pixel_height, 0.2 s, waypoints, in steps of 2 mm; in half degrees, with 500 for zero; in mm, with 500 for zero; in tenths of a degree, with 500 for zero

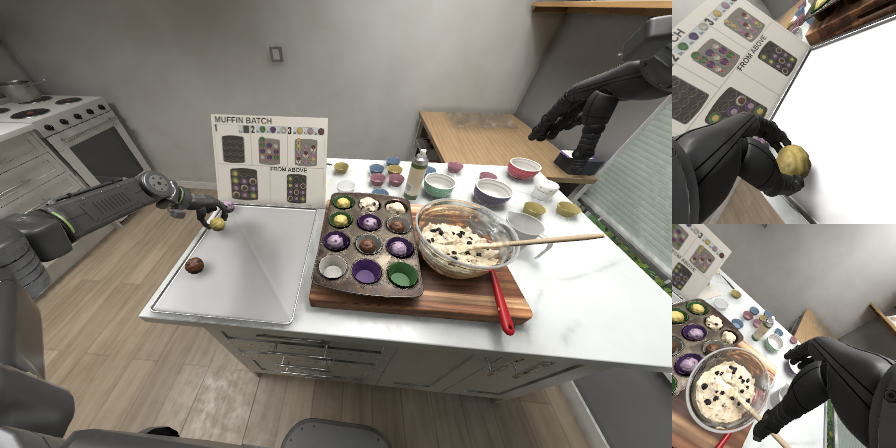R 320 150 310, 0 100 0, 11 0 99, 81, tips 13 -10 103, 18 89 104, 3 90 105, -11 90 102, -24 88 86. L -376 489 510, 0 100 0, -59 0 -81, 37, tips 12 -13 104, 20 -62 105, 5 -62 105, -8 -34 53, -17 -32 48. Base. Camera 1442, 0 70 71, 100 0 0

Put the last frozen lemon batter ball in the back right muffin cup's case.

R555147646 L214212496500499500485t500492499i500505500m500503499r499500498l500500498 B500500500
